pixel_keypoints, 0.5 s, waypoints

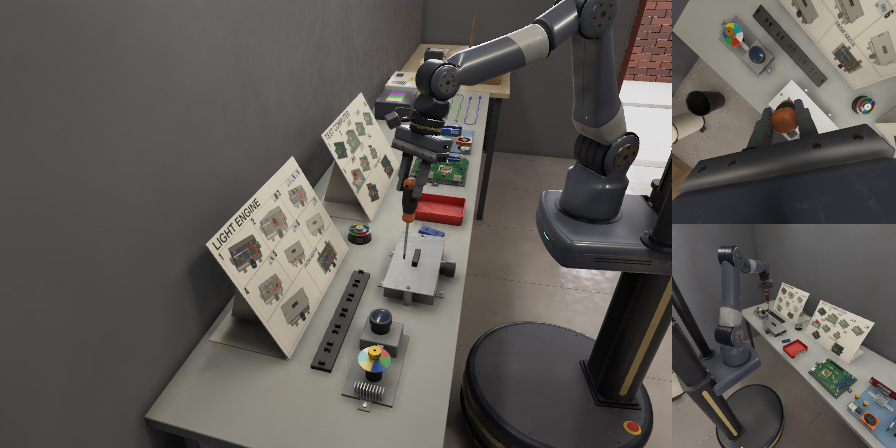R 154 -74 1005, -19 91 36, -69 -38 61, 31. Base. Camera 771, -2 -85 -53

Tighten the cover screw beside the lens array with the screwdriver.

R587361501580450503565441498 B500524499
